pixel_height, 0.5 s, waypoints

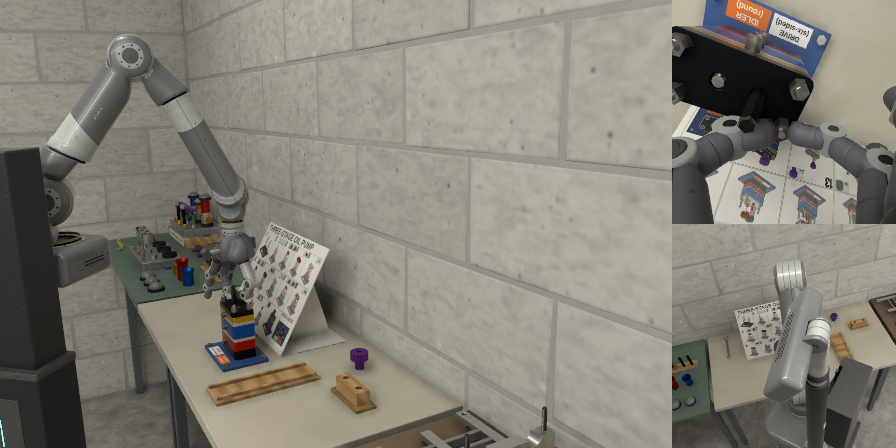R -277 505 1503, 0 100 0, -71 0 70, 9, tips 0 -19 158, 30 96 176, 0 13 160, -30 96 176. Base. Camera 645, -1 21 98, 100 3 0

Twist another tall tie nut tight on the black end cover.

R236296140500500500516t500492500i500517490m500508500r500517491 B500500500
